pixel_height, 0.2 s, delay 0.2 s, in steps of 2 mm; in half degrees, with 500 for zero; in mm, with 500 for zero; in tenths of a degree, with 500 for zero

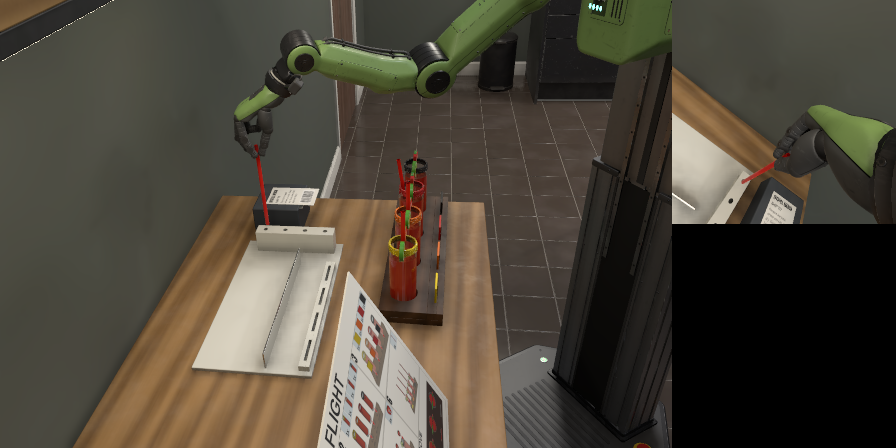R -195 551 1140, 0 100 0, -100 0 6, 0, tips 16 40 125, 24 53 126, 6 56 126, -10 40 64. Base. Camera 1644, -3 55 84, 100 6 0

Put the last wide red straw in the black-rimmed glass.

R265135563502496499500t500503499i500500500m500497499r500500501 B500500500
